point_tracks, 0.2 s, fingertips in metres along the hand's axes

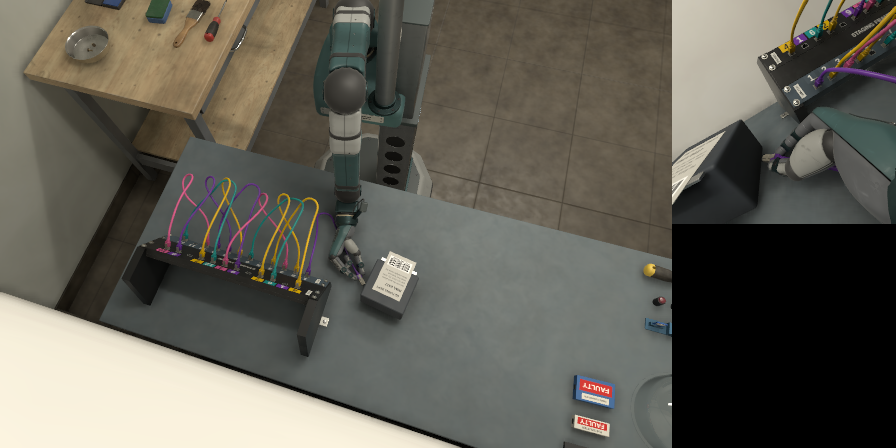R 58 137 1279, 56 83 1, -82 55 -16, 2, tips 16 34 125, 16 57 126, 6 45 66. Base. Camera 2090, -5 -38 -93
0: (331.8, 236.6, 1.278)
1: (359.1, 270.4, 1.281)
2: (352.7, 274.9, 1.277)
3 thumb: (0.016, 0.034, 0.125)
4 index: (0.016, 0.057, 0.126)
5 middle: (0.006, 0.045, 0.066)
base: (0.000, 0.000, 0.000)

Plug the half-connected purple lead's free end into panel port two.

0: (329.8, 232.3, 1.263)
1: (356.9, 266.9, 1.267)
2: (350.9, 271.0, 1.264)
3 thumb: (0.016, 0.049, 0.120)
4 index: (0.018, 0.043, 0.121)
5 middle: (0.006, 0.045, 0.063)
